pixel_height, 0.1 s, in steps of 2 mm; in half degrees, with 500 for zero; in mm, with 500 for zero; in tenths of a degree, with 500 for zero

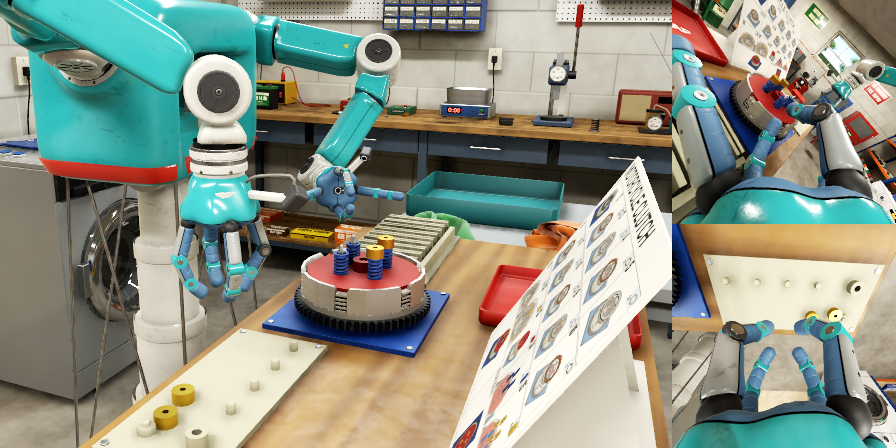R -122 264 666, 0 100 0, -90 0 -44, 34, tips 0 -24 124, 24 0 123, 0 23 123, -24 0 123. L 28 263 1065, 26 -1 -96, 1 -100 1, 12, tips 0 13 123, 96 0 109, 0 -13 123, -93 0 111. Base. Camera 1242, 0 28 96, 100 -2 0

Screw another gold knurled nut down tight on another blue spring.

R197316475500468501501t500501500i500500500m500501500r500500500 L349199489500500500499t500500500i500500500m500500500r497500497 B500500500
